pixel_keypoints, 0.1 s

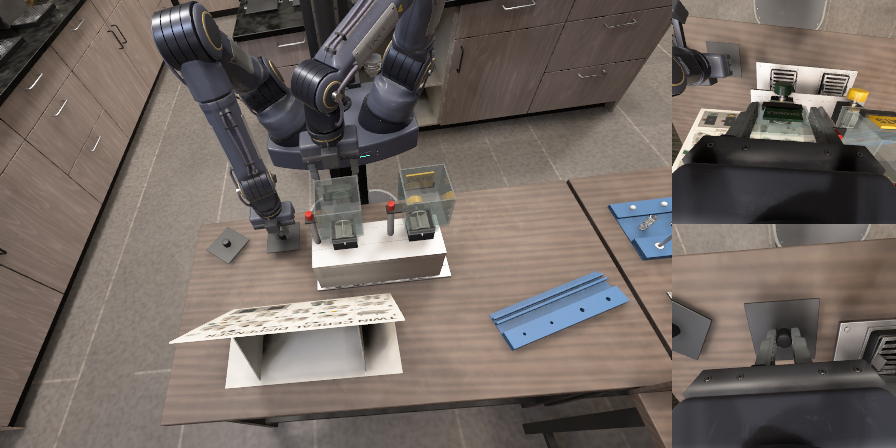R -155 30 955, 13 55 83, 99 -14 -6, 20. L 0 -101 722, 13 55 83, 99 -12 -8, 72. Base. Camera 832, -13 -55 -83

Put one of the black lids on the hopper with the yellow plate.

R430459445439499450447498451 L495334459526399463480409464
